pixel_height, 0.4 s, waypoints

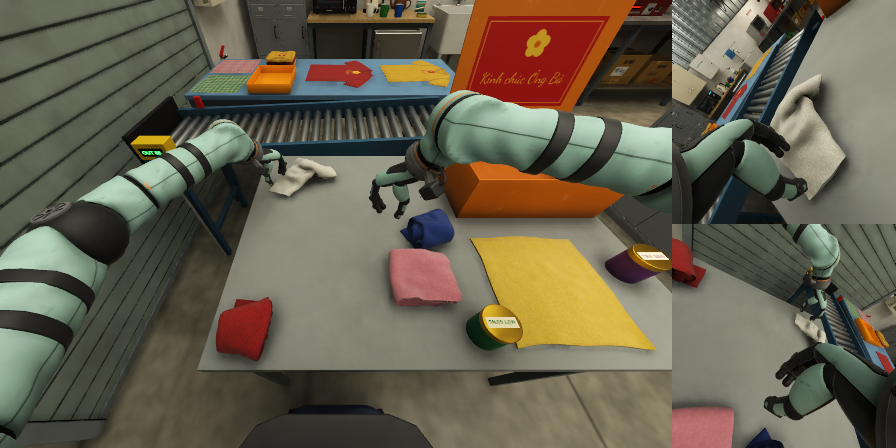R 107 334 312, 13 99 -11, -75 17 63, 25, tips 12 21 104, 18 58 105, 3 58 105. L -178 429 538, -2 100 7, -46 5 -89, 40, tips 13 -13 104, 18 -66 105, 4 -66 105. Base. Head 0 36. Camera 474, 0 77 64, 100 0 0

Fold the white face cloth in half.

R388209140500500500499t501500499i500500500m500500500 L277182020500494500501t500500500i500500500m500500500 B500500500
